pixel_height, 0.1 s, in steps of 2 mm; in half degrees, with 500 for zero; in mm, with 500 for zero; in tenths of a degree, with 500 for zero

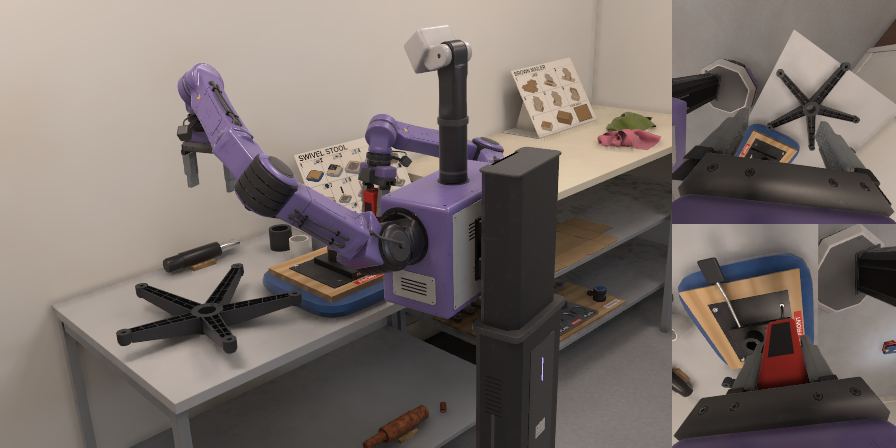R 61 672 1940, -15 98 -12, 66 0 -75, 46. L -294 466 1581, 0 100 0, -87 0 49, 94. Base. Camera 1600, -2 34 94, 100 6 0

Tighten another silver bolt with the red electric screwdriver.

R373209464499499501490 L211182567
